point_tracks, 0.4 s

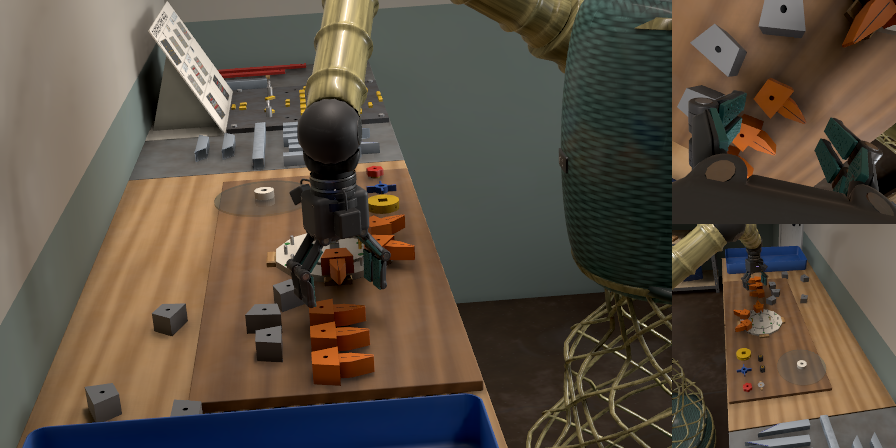R 6 90 1495, 6 93 37, 90 -21 37, 97. Camera 704, -6 -93 -36
0: (334.1, 207.6, 1.451)
1: (301.7, 296.4, 1.473)
2: (376.2, 277.1, 1.517)

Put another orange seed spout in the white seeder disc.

0: (332.9, 231.0, 1.411)
1: (295.5, 315.3, 1.451)
2: (380.2, 308.5, 1.456)
